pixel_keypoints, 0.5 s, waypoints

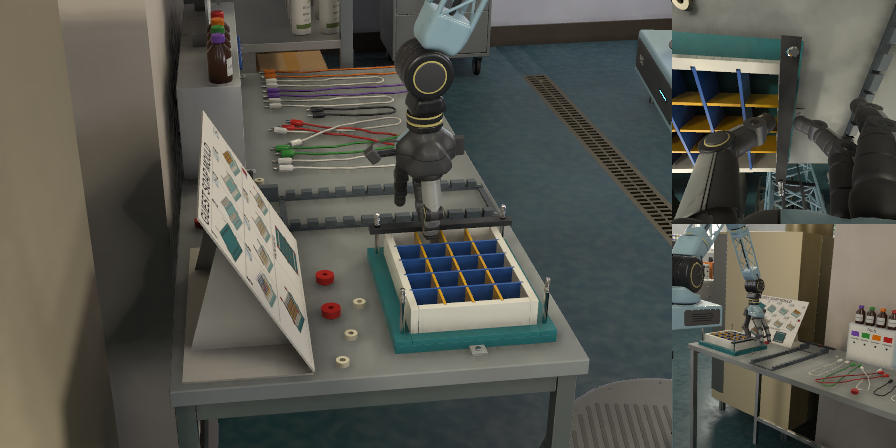R 156 -7 1753, 6 87 50, -12 -49 87, 23, tips 0 -23 176, 30 95 176, 0 23 178, -30 95 176. Base. Camera 1736, -2 -90 -44

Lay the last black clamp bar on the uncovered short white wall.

R562344498567448498557430499t500499500i500528482m500501500r500528483 B500500500
